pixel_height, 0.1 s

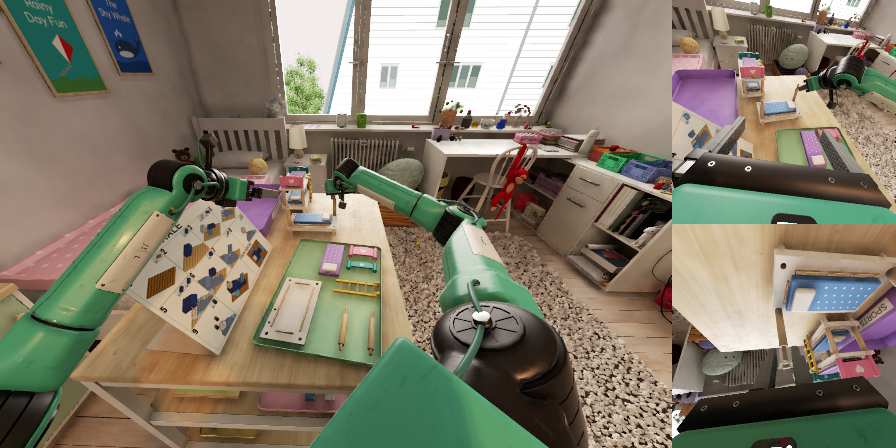R 2 422 847, -16 74 65, -98 -2 -22, 22. L -216 261 559, 35 47 81, 92 0 -39, 110. Base. Head -45 34. Camera 581, 0 55 83, 100 0 0

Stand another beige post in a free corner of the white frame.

R336201156483502502500 L255189320 B500500500 E500500
